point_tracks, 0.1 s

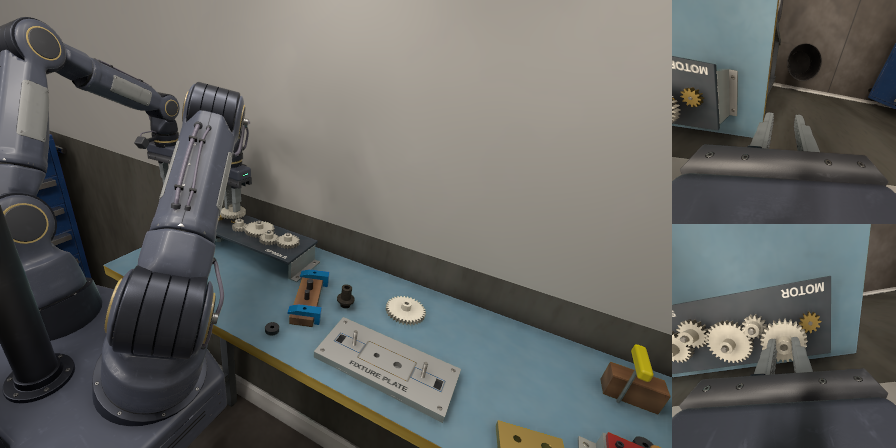R -289 -51 1044, -7 89 45, -83 -31 47, 21. L -482 -117 1099, -7 89 46, -91 -25 33, 30. Base. Camera 561, 7 -89 -46
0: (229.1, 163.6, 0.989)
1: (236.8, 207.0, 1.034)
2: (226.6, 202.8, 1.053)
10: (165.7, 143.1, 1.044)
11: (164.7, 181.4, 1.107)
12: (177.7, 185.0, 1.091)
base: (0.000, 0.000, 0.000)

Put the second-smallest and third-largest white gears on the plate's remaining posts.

0: (229.3, 165.5, 0.991)
1: (236.0, 208.3, 1.038)
2: (227.3, 204.7, 1.054)
